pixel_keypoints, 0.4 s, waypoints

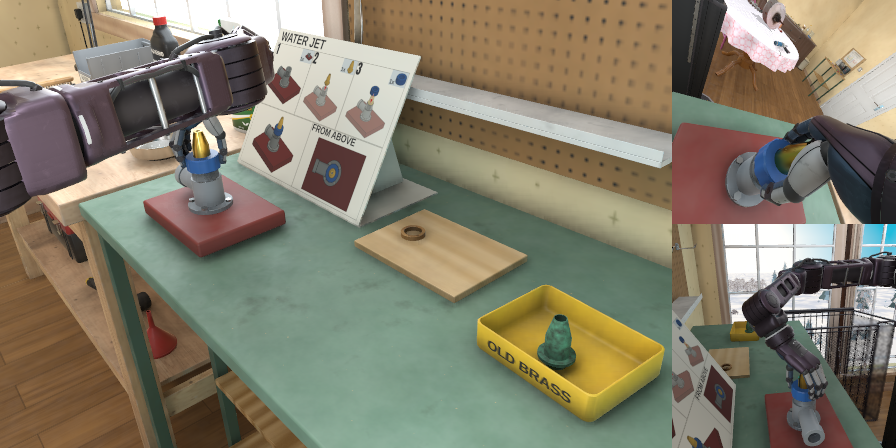R -230 -113 1087, 7 88 47, -100 7 0, 52, tips 13 7 105, 18 72 105, 3 72 105, -10 68 102, -23 69 92. Base. Camera 515, -7 -88 -47

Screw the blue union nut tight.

R354301501382403493353401508t502536491i499478497m500487497r500497500l500498500 B500500500
